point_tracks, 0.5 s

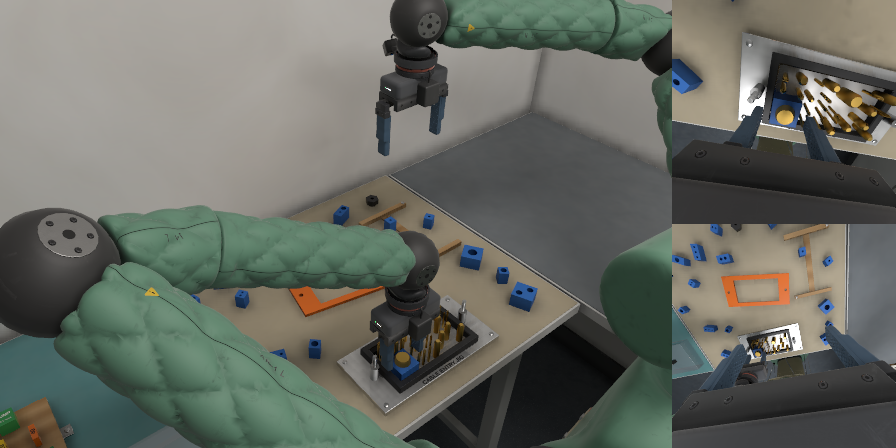R 130 -153 1031, 2 79 61, 80 -37 47, 110. L 113 219 1002, 2 79 61, 81 -37 46, 57. Camera 1653, -1 -79 -61
0: (413.7, 70.7, 0.957)
1: (380.7, 147.5, 1.000)
2: (435.9, 124.8, 1.061)
10: (405.4, 301.5, 0.929)
11: (418.4, 341.2, 1.020)
12: (384.1, 362.6, 0.985)

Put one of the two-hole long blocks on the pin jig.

0: (414.1, 70.7, 0.958)
1: (381.1, 147.4, 1.001)
2: (436.3, 124.7, 1.061)
10: (387.1, 298.1, 0.902)
11: (404.6, 342.7, 0.986)
12: (364.4, 359.8, 0.959)
